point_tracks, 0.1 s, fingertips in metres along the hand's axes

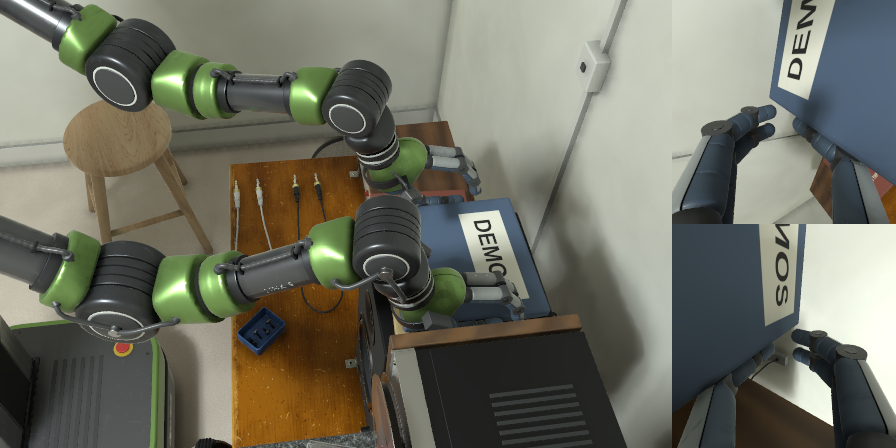R 212 116 935, 85 23 46, 49 -66 -57, 18, tips 0 -19 146, 12 17 146, -12 17 146. L 183 -48 1063, 86 29 43, -50 65 57, 18, tips 0 18 146, 12 -17 147, -12 -17 147. Camera 1291, 0 -61 -79
0: (425.9, 296.6, 0.879)
1: (491.7, 322.9, 0.946)
2: (510.3, 305.1, 0.924)
3 thumb: (0.000, -0.019, 0.146)
4 index: (0.012, 0.017, 0.146)
5 middle: (-0.012, 0.017, 0.146)
10: (393.0, 163.1, 1.012)
11: (453.2, 198.6, 1.074)
12: (469.0, 180.9, 1.052)
13 thumb: (0.000, 0.018, 0.146)
14 index: (0.012, -0.017, 0.147)
15 middle: (-0.012, -0.017, 0.147)

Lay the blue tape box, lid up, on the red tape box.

0: (426.5, 284.9, 0.865)
1: (493.5, 312.2, 0.931)
2: (512.1, 294.5, 0.910)
3 thumb: (0.000, -0.017, 0.145)
4 index: (0.012, 0.017, 0.147)
5 middle: (-0.012, 0.017, 0.147)
10: (394.0, 154.4, 0.992)
11: (455.5, 191.0, 1.054)
12: (471.4, 172.7, 1.033)
13 thumb: (0.000, 0.018, 0.145)
14 index: (0.012, -0.017, 0.146)
15 middle: (-0.012, -0.017, 0.146)
